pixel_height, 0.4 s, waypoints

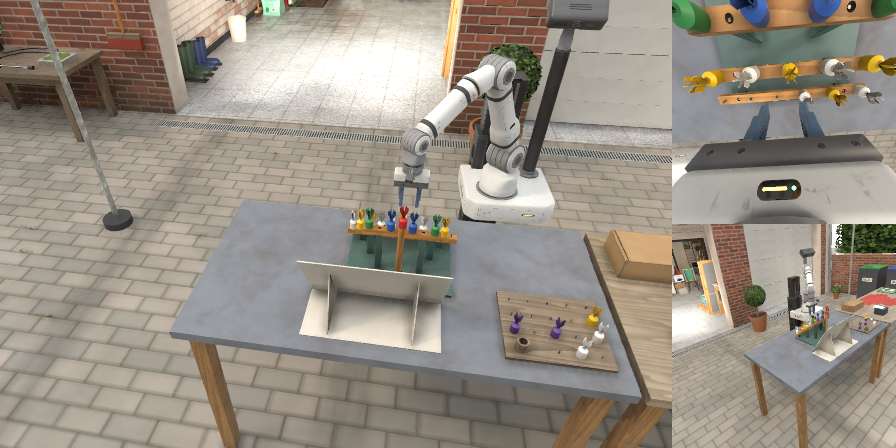R 235 911 1261, -1 100 -4, -99 0 17, 42. Base. Camera 1126, -1 62 78, 100 1 0

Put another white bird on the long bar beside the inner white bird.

R450217224491500501500 B500500500
